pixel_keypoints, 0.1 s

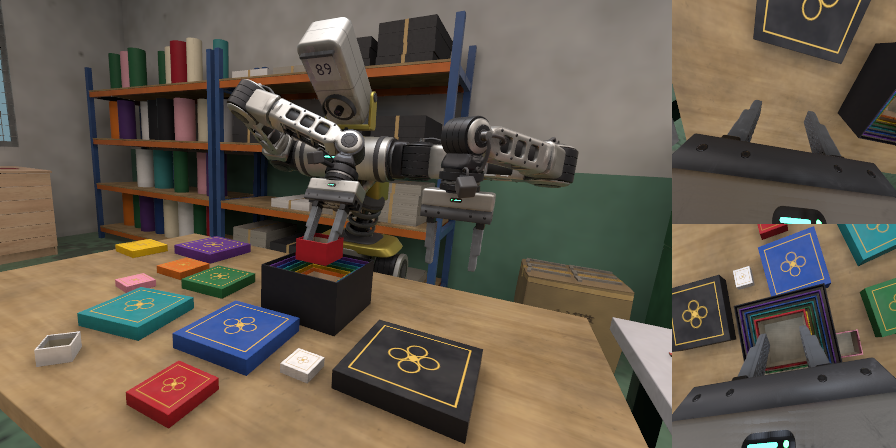R -30 29 649, -29 91 -29, -88 -14 46, 43. L 200 62 580, -5 98 19, -88 -14 45, 61. Base. Camera 1097, 5 -98 -19

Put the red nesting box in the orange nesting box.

R501453506500538505470530508 L621449500 B500500500
